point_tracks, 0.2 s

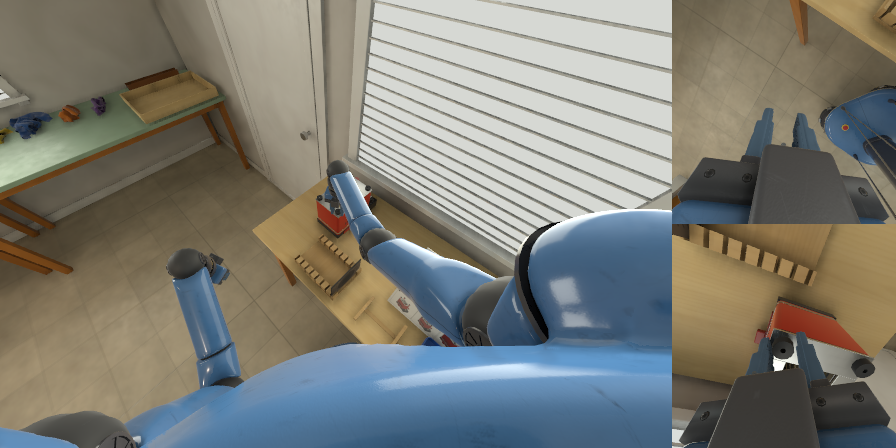R 7 -54 948, 0 56 83, -96 -22 15, 31. L -387 165 750, -12 31 94, 90 43 -3, 28. Base. Camera 952, 0 -56 -83
0: (336.9, 190.9, 0.849)
1: (342.5, 211.5, 0.944)
2: (330.9, 208.9, 0.952)
10: (204.1, 267.9, 0.637)
11: (225.9, 275.4, 0.749)
12: (213.2, 269.2, 0.750)
base: (0.000, 0.000, 0.000)

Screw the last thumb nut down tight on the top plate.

0: (336.9, 190.8, 0.848)
1: (339.0, 210.7, 0.946)
2: (334.4, 209.6, 0.949)
10: (204.2, 267.9, 0.637)
11: (225.9, 275.4, 0.749)
12: (213.2, 269.3, 0.750)
